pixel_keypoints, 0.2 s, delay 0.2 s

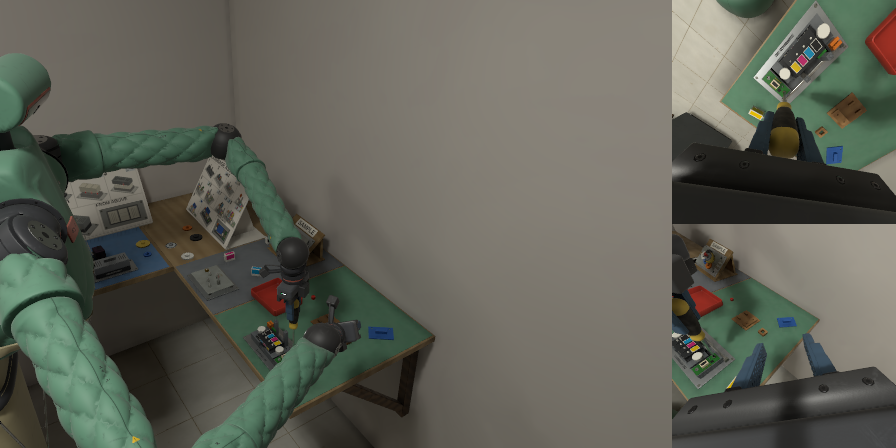R 29 275 1388, 29 2 96, 94 -20 -28, 52. L -125 260 1526, -3 87 49, 40 -44 80, 29. Base. Camera 1177, 4 -87 -49

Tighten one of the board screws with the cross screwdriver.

R496664500497654500522648500 L456579499457625491458631506 B500500500
